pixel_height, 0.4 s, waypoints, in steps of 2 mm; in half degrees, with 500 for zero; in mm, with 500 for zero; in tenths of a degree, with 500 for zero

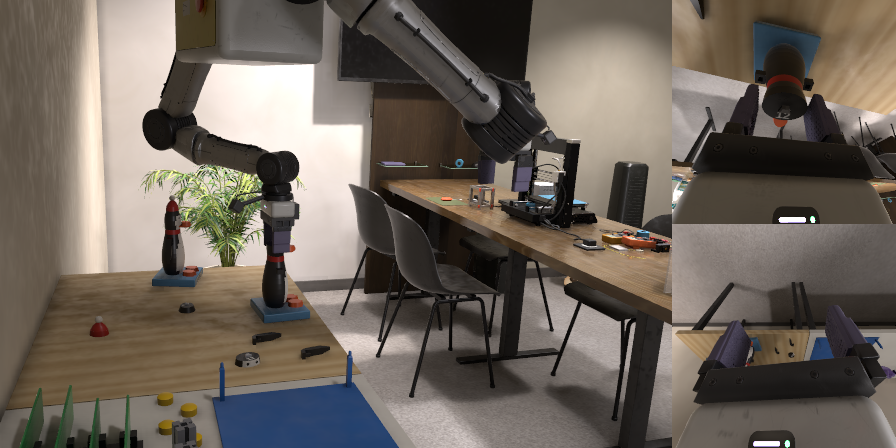R 358 187 1311, 0 100 0, 45 0 -89, 94. L -122 357 1380, 0 100 0, -37 0 93, 57. Base. Camera 1323, 1 22 98, 100 -4 0

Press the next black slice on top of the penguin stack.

R502181568 L273230502500521500500 B500500500
